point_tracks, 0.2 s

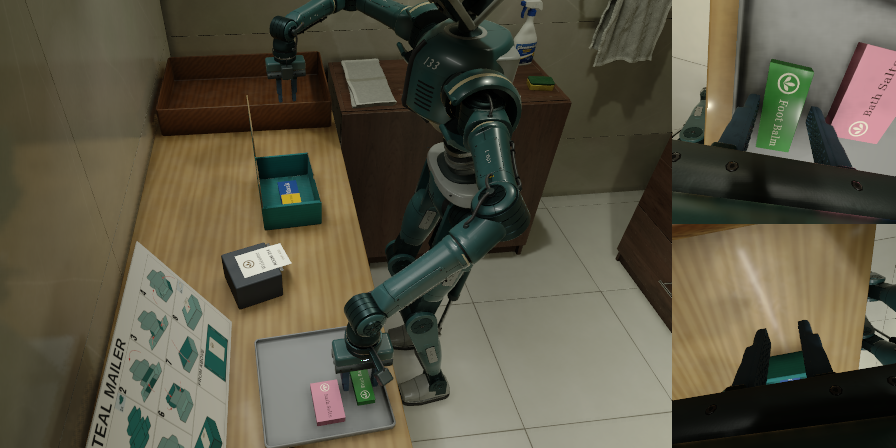R -148 -384 1663, -1 76 65, 98 -12 16, 30. L 49 318 1112, -1 76 65, -98 11 -15, 49. Base. Camera 986, 1 -75 -66
0: (284.1, 58.2, 1.584)
1: (277.9, 96.7, 1.659)
2: (294.3, 95.3, 1.667)
10: (361.7, 344.1, 1.033)
11: (342.4, 383.0, 1.107)
12: (375.7, 377.9, 1.117)
base: (0.000, 0.000, 0.000)

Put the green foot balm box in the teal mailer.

10: (361.7, 344.0, 1.033)
11: (343.0, 382.9, 1.107)
12: (374.9, 378.0, 1.116)
